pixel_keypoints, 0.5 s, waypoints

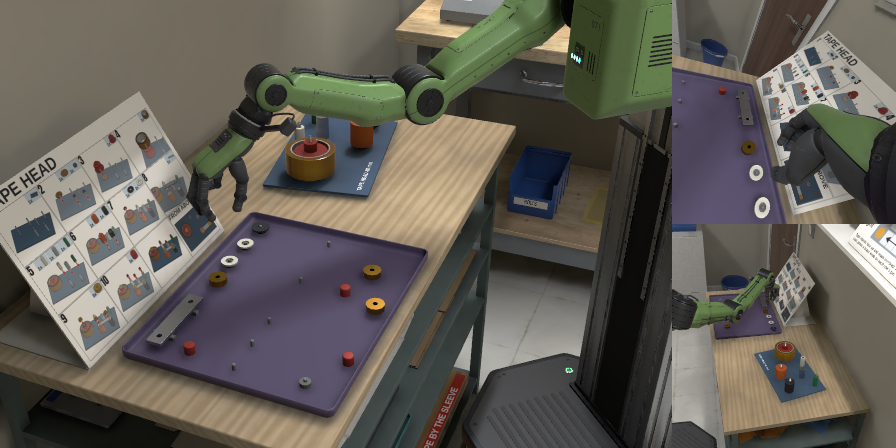R -193 -27 1528, 2 84 54, -89 26 -37, 33, tips 15 22 124, 24 71 126, 6 71 126, -10 40 66. Base. Camera 918, -2 -84 -54

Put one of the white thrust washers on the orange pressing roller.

R387463536409543535378556534t500500500i500499500m500500500r500500500 B500500500
